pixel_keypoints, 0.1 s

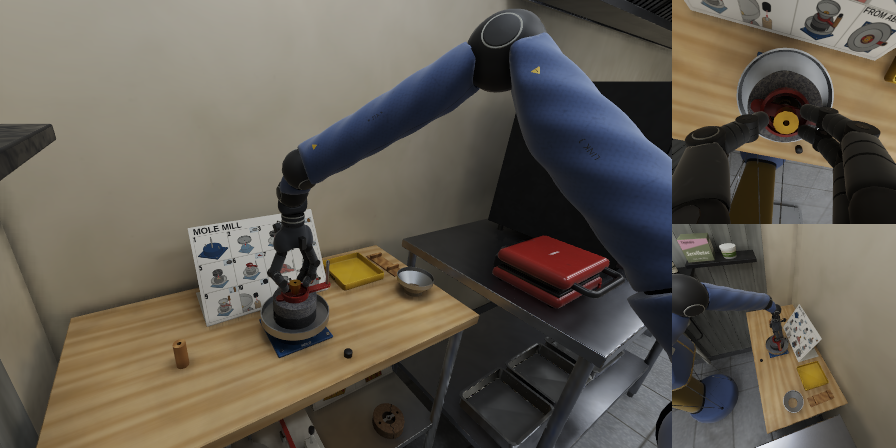R -118 162 873, -4 92 39, 75 -23 61, 40, tips 0 -32 177, 15 30 178, -15 30 178. Base. Camera 666, 5 -92 -39

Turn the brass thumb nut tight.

R457527499452594487464576511t500500500i500501500m500500500
